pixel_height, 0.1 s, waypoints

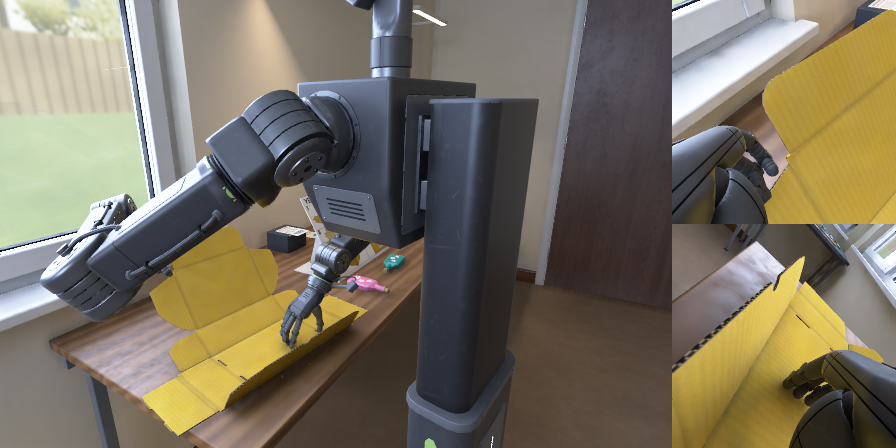R -82 538 831, -5 100 4, -72 -1 -69, 78, tips 14 -4 104, 18 86 105, 3 86 105, -11 86 102, -23 84 88. L -393 375 830, 50 87 2, 53 -29 -80, 31, tips 13 -10 91, 13 -69 91, 5 -37 62, -9 -34 55, -18 -32 50. Base. Camera 552, 0 29 96, 100 1 0

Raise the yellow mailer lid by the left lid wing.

R306338001502499497498t502501500i500500500m498498503r500500500l500501500 L153277185503518508501t500500500i500499500m500500499r500500499l499500500 B500501500
